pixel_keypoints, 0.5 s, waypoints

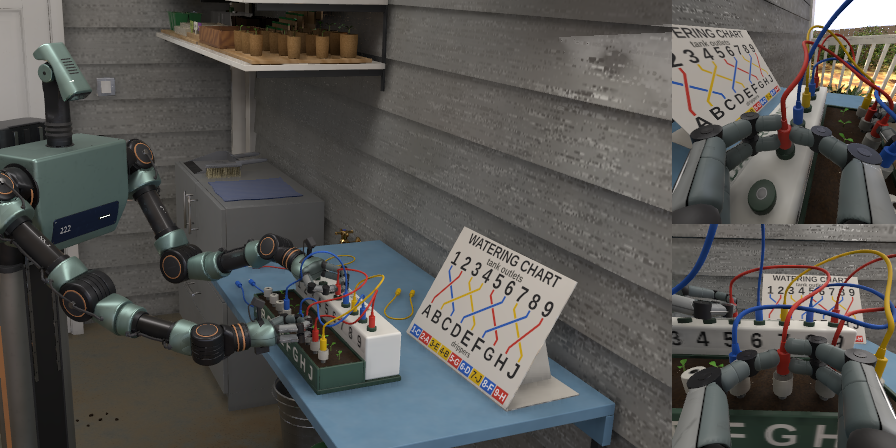R -58 219 1848, 92 -16 36, 38 19 -90, 6, tips 0 -13 129, 12 9 131, -12 11 131. L 11 153 1958, 70 38 -61, -71 27 -65, 6, tips 0 13 128, 12 -9 130, -12 -10 130. Base. Camera 842, 2 -96 -28

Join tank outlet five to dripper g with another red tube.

R422672503471654501474657504t500513492i500489494m500488493 L470573503501607504506603501t500487492i500511494m500512494 B500500500
